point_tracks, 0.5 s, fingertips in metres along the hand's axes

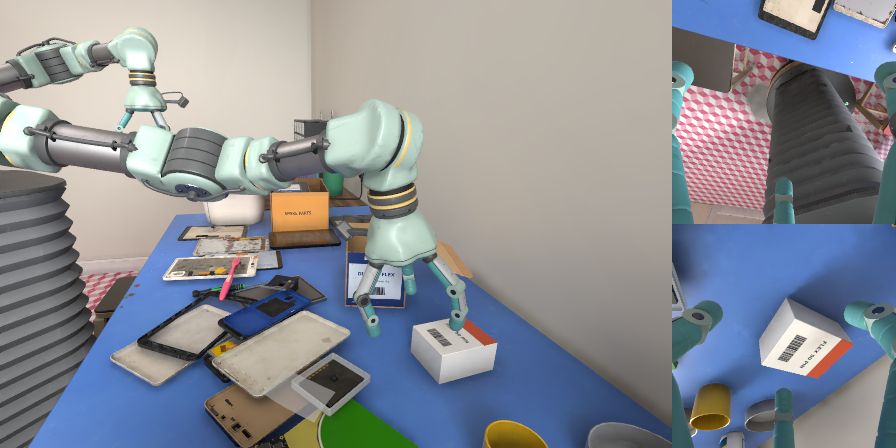R 106 119 495, 22 92 34, 91 -32 27, 104, tips 0 -61 147, 52 30 147, -52 30 147. L -484 -202 936, -2 96 30, 86 17 -49, 142, tips 0 82 147, 71 -41 147, -71 -41 147. Camera 340, 2 -95 -30
0: (397.4, 230.4, 0.454)
1: (371.9, 326.7, 0.478)
2: (448.2, 292.3, 0.512)
3 thumb: (0.000, -0.061, 0.147)
4 index: (0.052, 0.030, 0.147)
5 middle: (-0.052, 0.030, 0.147)
10: (144.3, 97.7, 0.900)
11: (170.2, 148.2, 0.897)
12: (132.6, 144.3, 0.975)
13 thumb: (0.000, 0.082, 0.147)
14 index: (0.071, -0.041, 0.147)
15 middle: (-0.071, -0.041, 0.147)

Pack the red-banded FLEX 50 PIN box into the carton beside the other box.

0: (413.3, 243.7, 0.449)
1: (395.5, 343.6, 0.469)
2: (470.8, 302.2, 0.500)
3 thumb: (0.000, -0.060, 0.147)
10: (144.2, 97.7, 0.900)
11: (170.2, 148.2, 0.897)
12: (132.6, 144.3, 0.975)
